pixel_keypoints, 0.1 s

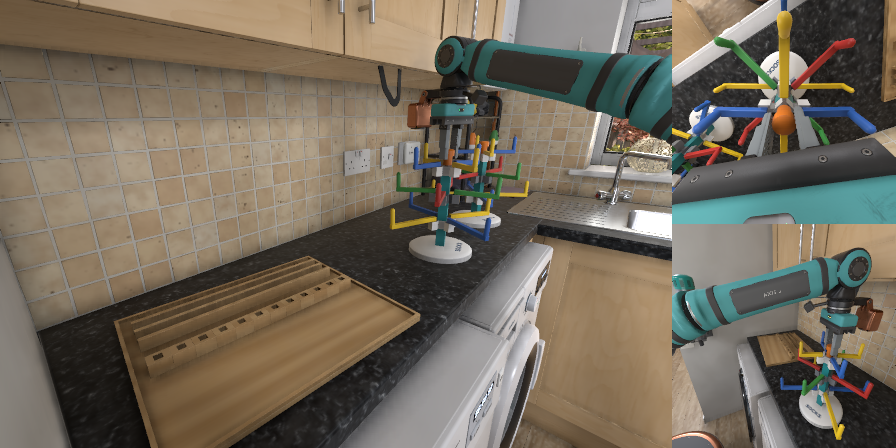R 291 -180 818, 1 95 32, -84 19 -52, 29. Base. Camera 363, -2 -95 -31

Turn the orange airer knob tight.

R616321500617395492604396508 B500500500
